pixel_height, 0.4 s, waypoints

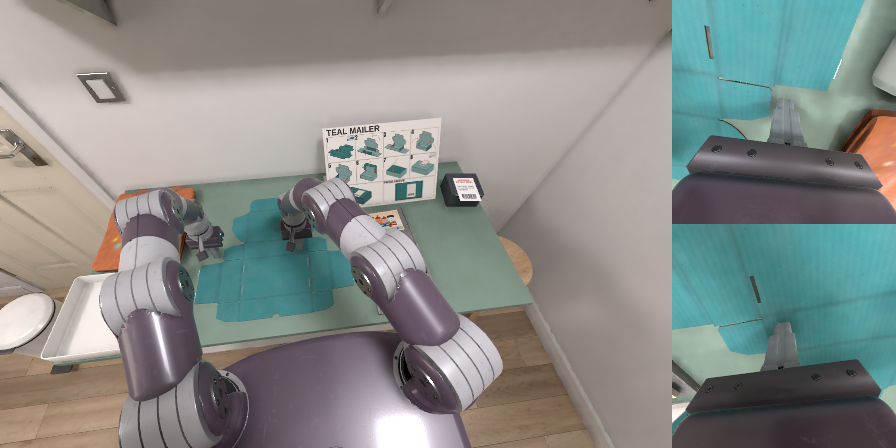R -123 825 499, 0 100 0, -99 0 -12, 0. L -402 826 466, -1 100 0, -99 -1 -12, 0. Base. Head -10 54. Camera 846, 0 81 58, 100 0 0

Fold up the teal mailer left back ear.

R299245013500500500501 L216253012500500500500 B500500500
